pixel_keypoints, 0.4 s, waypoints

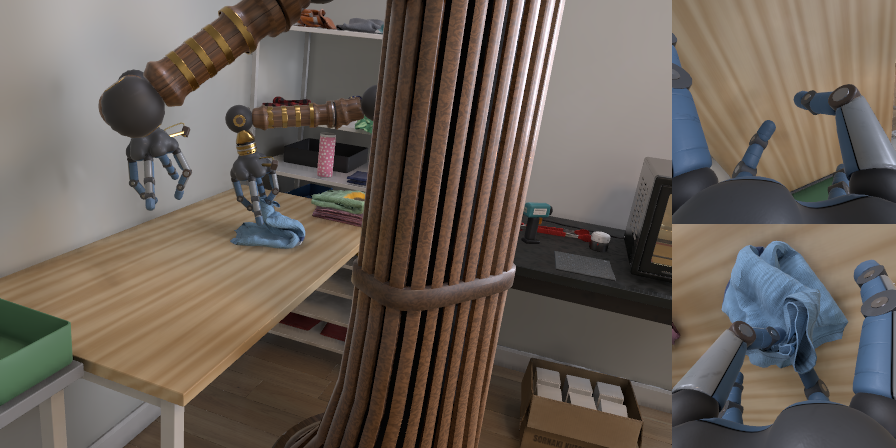R -230 -47 1808, 19 93 33, -98 20 1, 1, tips 0 -10 175, 115 0 177, 0 11 174, -116 0 177. L -446 -74 1525, 17 93 32, 98 -18 0, 44, tips 0 32 179, 146 0 157, 0 -31 179, -145 0 159. Base. Camera 1427, 9 -94 -32

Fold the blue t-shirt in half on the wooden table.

R409429502423482502419484502t500516489i500500500m500478484r500500500 L317390500344453500317459500t500500500i499500500m500500500r498500499 B500500500
